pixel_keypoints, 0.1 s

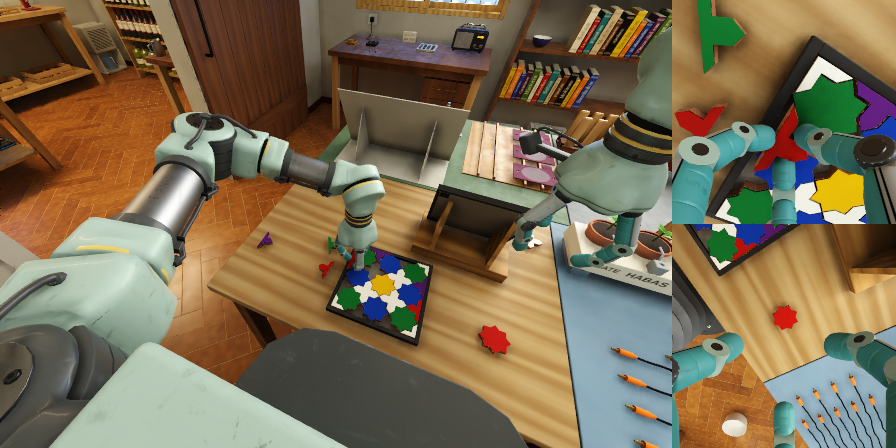R 311 22 383, 0 67 74, 99 -10 10, 67, tips 0 -42 147, 36 21 147, -36 21 147. L 49 89 678, 0 67 74, 79 -46 42, 17, tips 0 18 146, 14 -8 146, -14 -8 146. Base. Head 23 47. Camera 603, 0 -68 -74

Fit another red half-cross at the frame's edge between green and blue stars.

R774421501684526501736516500t500500500i500500500m500500500 L519504504521546499514553508t500492497i492505496m509506495 B500500500
